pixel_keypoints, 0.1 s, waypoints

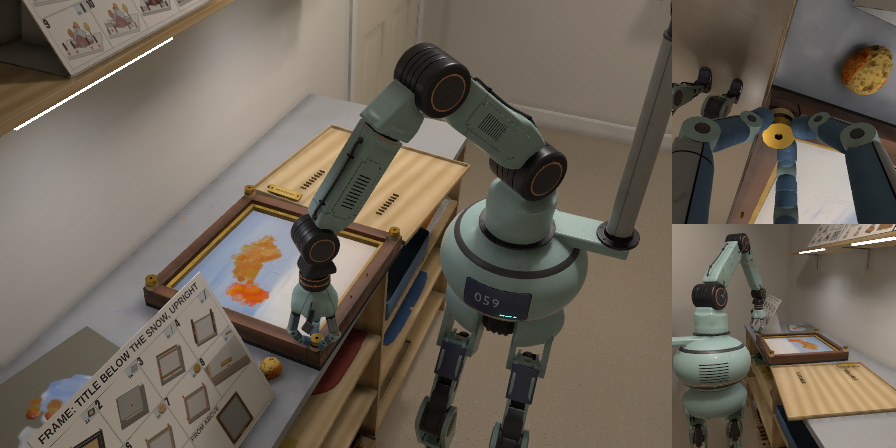R -44 233 1445, -2 82 58, -80 -36 48, 18, tips 0 -18 146, 8 10 143, -16 12 146. Base. Camera 1110, 1 -81 -59

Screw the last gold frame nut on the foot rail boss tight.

R479603500484674503474667498t500505498i496498498m506493497 B501500500
